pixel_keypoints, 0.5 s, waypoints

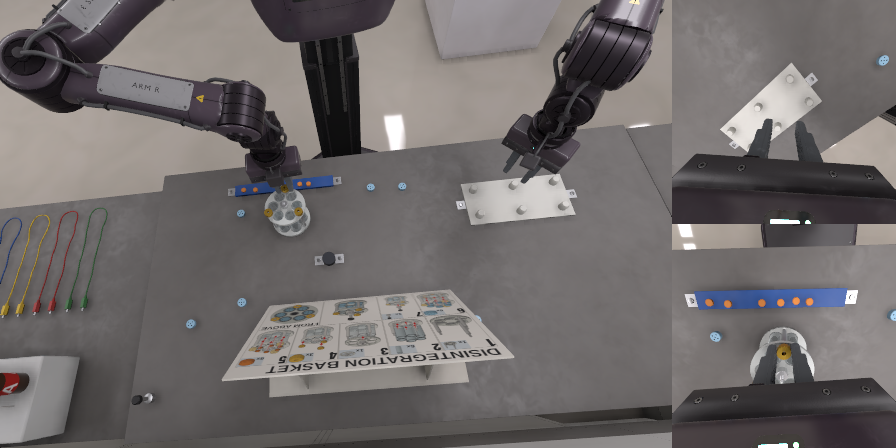R -124 -89 801, 9 39 92, 99 -16 -2, 19. L 381 -110 703, 9 39 92, -74 -59 32, 30. Base. Camera 790, -9 -39 -92

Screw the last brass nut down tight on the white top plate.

R434400500437446501458440500 L707367500 B500500500
